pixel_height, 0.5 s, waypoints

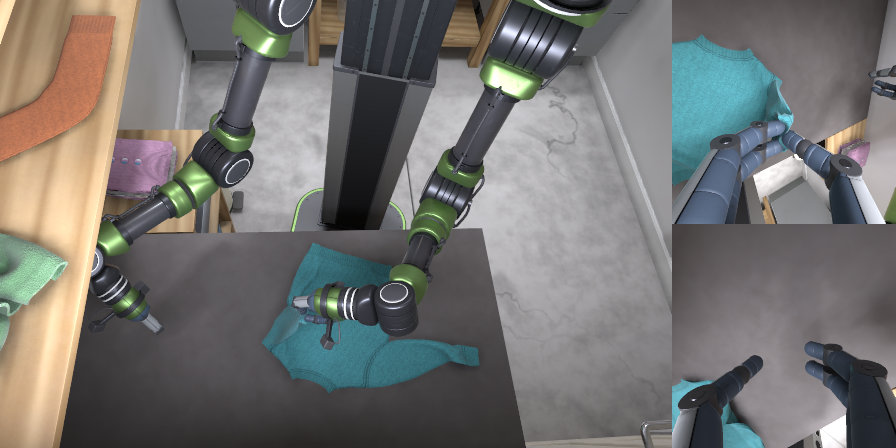R -351 1047 234, 9 99 -8, -75 12 64, 45, tips 0 -32 146, 12 31 147, -12 30 146. L 2 950 233, -43 90 9, -88 -44 19, 0, tips 0 6 143, 12 -7 145, -12 -7 145. Base. Camera 1186, 6 91 42, 100 -7 0

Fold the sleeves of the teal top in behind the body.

R148318139500500500501t500501500i500500500m500500500 L329316196498494490501t500494498i500504498m500505498
